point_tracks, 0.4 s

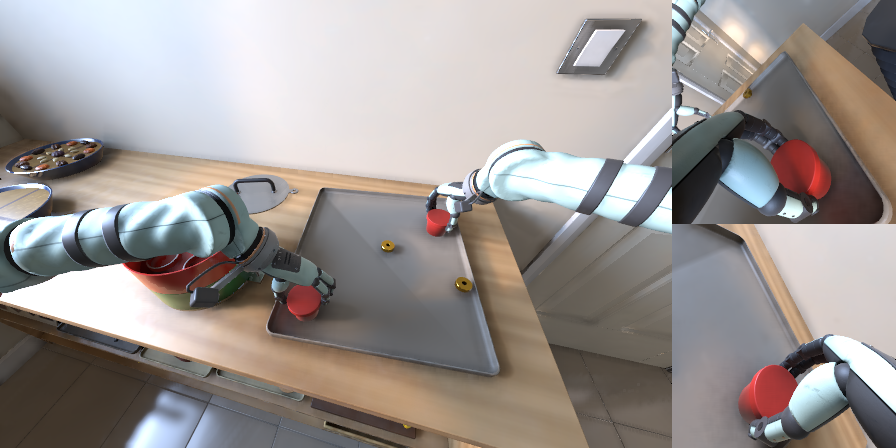R 242 -15 541, 2 72 69, -28 -66 70, 58, tips 13 4 104, 17 74 105, 3 74 105. L -55 128 398, 2 72 69, -100 3 -1, 57, tips 13 -5 104, 17 -74 105, 4 -74 105. Base. Head 4 29. Camera 414, -2 -72 -69
0: (456.2, 171.5, 0.458)
1: (449.0, 227.8, 0.513)
2: (429.2, 206.5, 0.568)
3: (0.013, 0.004, 0.104)
4: (0.017, 0.074, 0.105)
5: (0.003, 0.074, 0.105)
10: (293.2, 253.3, 0.315)
11: (280.7, 298.2, 0.397)
12: (325.4, 296.8, 0.398)
13: (0.013, -0.005, 0.104)
14: (0.017, -0.074, 0.105)
15: (0.004, -0.074, 0.105)
base: (0.000, 0.000, 0.000)
head: (0.068, 0.504)

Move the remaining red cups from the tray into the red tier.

0: (456.1, 170.9, 0.457)
1: (446.2, 224.5, 0.519)
2: (431.3, 208.5, 0.560)
3: (0.014, 0.023, 0.103)
4: (0.017, 0.062, 0.105)
5: (0.003, 0.068, 0.104)
10: (292.5, 252.9, 0.314)
11: (285.4, 297.9, 0.397)
12: (319.5, 296.6, 0.398)
13: (0.014, -0.024, 0.103)
14: (0.017, -0.062, 0.105)
15: (0.004, -0.068, 0.104)
head: (0.068, 0.506)
